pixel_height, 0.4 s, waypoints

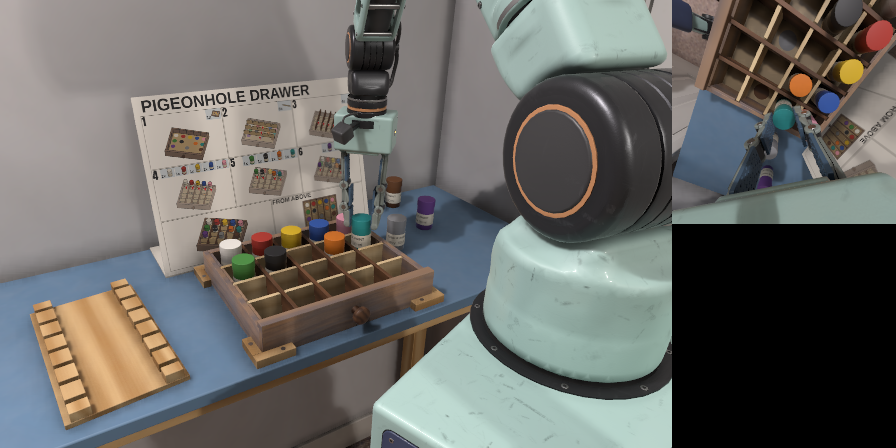R 53 392 836, 0 100 -1, -97 0 24, 34. Camera 489, 1 44 90, 100 -2 0

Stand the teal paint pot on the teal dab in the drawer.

R361224076500500500512
